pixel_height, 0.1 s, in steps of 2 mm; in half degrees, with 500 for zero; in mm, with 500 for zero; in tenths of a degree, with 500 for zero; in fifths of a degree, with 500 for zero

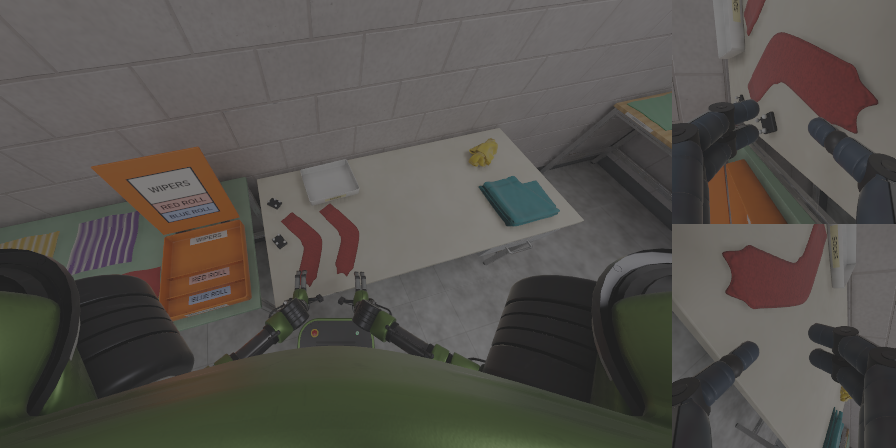R 91 916 228, -1 53 85, 3 -85 53, 40, tips 0 -29 146, 12 28 147, -12 28 146. L -134 916 233, -4 52 86, 6 86 -51, 40, tips 0 29 145, 12 -28 146, -12 -28 146. Base. Head 0 62. Camera 1824, 0 88 47, 100 0 0

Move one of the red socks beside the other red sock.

R356278458492508510499t500499500i500500500m500500500 L299272459495489491501t500500500i500500500m500499500 B500500500
